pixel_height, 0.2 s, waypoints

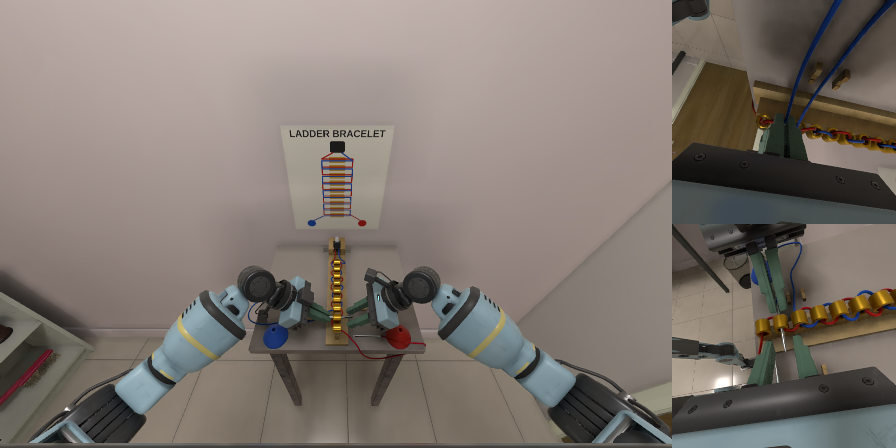R 42 565 292, -71 71 0, 0 1 100, 26. L -29 564 294, 71 71 0, 0 0 100, 3. Base. Head 0 40. Camera 621, 0 64 77, 100 0 0

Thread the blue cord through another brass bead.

R351316056500500500474 L324315057500500500497
